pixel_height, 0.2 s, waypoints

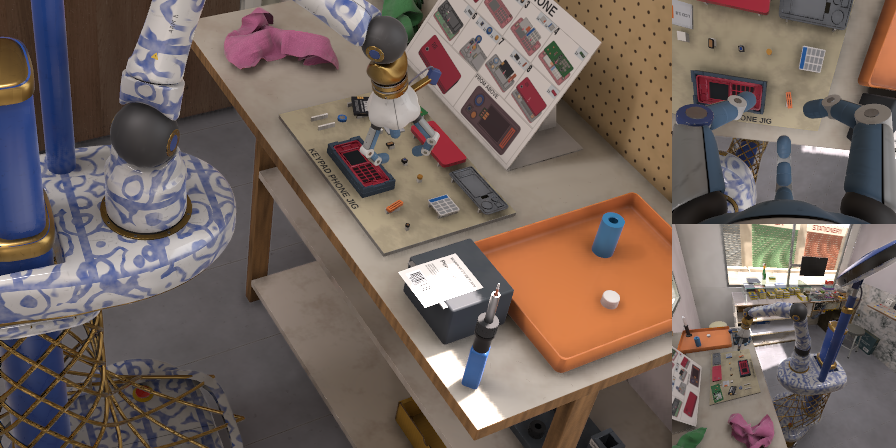R 232 1212 1506, 24 96 12, 14 9 -99, 56, tips 0 -44 145, 28 16 135, -28 16 135. Base. Camera 1351, 7 68 73, 100 -10 0

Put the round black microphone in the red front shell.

R411199077485490525466t500520487i486492498m514492498 B500500500
